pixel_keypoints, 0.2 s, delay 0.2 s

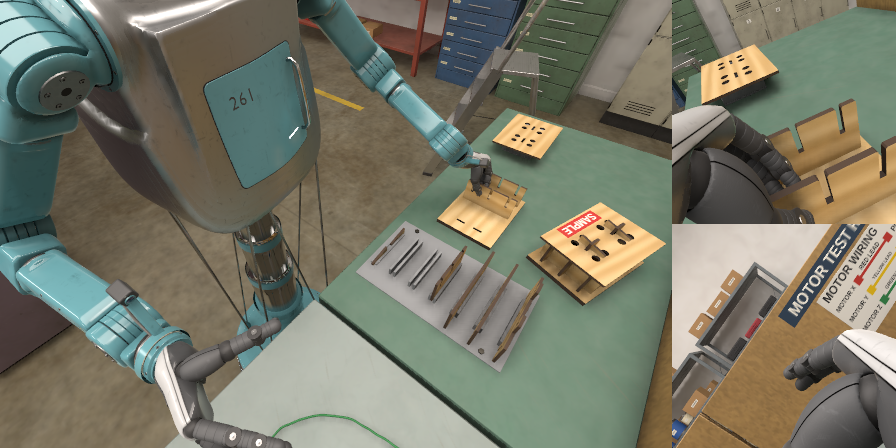R -66 164 339, 97 -23 -4, 15 76 -63, 96, tips 15 -12 123, 21 106 124, 4 106 125. L 415 -102 933, 33 79 52, -66 58 -47, 17, tips 15 -31 125, 21 -62 125, 4 -63 125. Base. Camera 1587, -2 -67 -74

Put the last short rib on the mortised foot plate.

R327769500 L644358448644426449651413454t500500500i500500500m500500500
